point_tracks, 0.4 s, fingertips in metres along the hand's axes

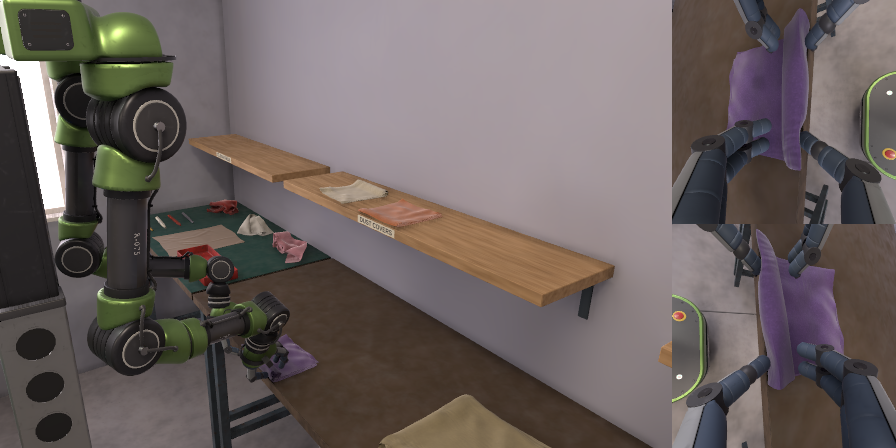R -167 371 1354, 17 56 81, 72 -63 29, 29, tips 0 -23 145, 12 23 146, -12 23 146. L -232 340 1447, 60 77 20, -72 63 -29, 29, tips 0 23 145, 12 -22 146, -12 -23 146. Base. Camera 1607, 0 -94 -33
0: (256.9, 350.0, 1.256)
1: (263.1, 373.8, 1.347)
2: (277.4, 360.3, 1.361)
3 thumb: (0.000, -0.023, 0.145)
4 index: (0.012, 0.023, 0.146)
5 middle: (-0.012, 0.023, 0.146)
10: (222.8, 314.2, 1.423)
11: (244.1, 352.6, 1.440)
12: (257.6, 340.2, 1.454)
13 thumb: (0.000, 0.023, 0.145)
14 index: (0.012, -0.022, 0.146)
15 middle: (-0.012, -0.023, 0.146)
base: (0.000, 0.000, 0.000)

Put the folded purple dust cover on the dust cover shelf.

0: (252.5, 353.0, 1.252)
1: (260.6, 375.6, 1.344)
2: (274.9, 361.3, 1.357)
3 thumb: (0.000, -0.024, 0.146)
10: (218.7, 316.6, 1.418)
11: (241.7, 354.1, 1.436)
12: (255.2, 340.9, 1.449)
13 thumb: (0.000, 0.024, 0.146)
14 index: (0.012, -0.024, 0.146)
15 middle: (-0.012, -0.023, 0.147)
